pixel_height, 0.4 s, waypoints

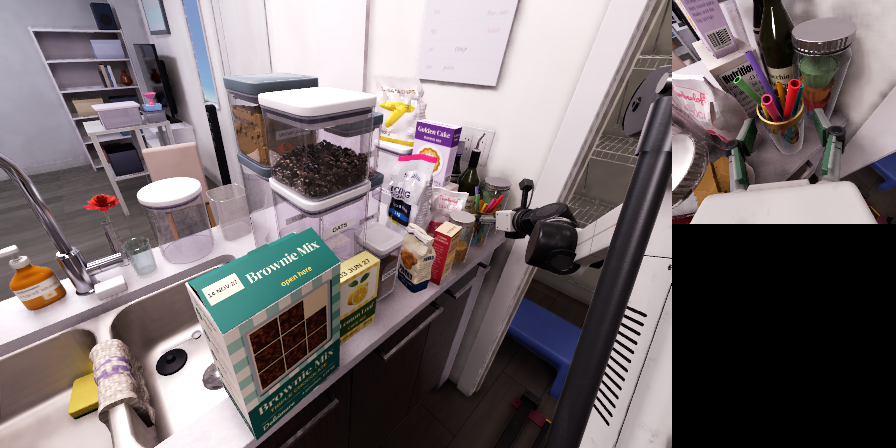R 456 452 761, -10 45 89, 99 -1 12, 83. Base. Head -12 32. Camera 557, 0 53 85, 100 0 0

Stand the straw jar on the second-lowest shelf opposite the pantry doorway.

R480215095500500500500 B500500500
